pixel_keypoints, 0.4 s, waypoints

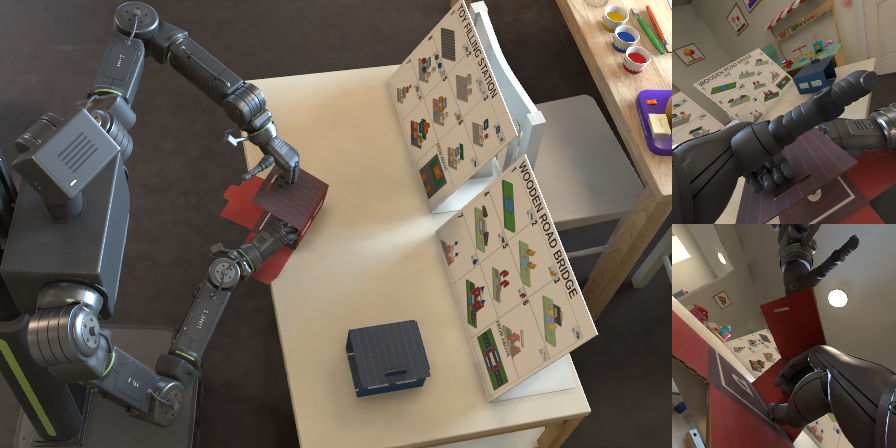R -100 11 1971, 60 -9 80, 44 -79 -42, 19, tips 12 22 105, 20 54 105, 5 53 105, -8 34 55, -18 33 50. L -122 -82 1931, -8 73 67, -91 -33 26, 18, tips 103 -2 27, 17 -32 94, 4 -33 92, -9 -32 89, -22 -36 83. Base. Camera 1680, 7 -55 -83

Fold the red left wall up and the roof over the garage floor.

R397515494430518495438494494t500493501m500500500r500500500l499500501 L446377500435437500452448499t500501499i500499500m500500500r500500500l505501499 B500500500
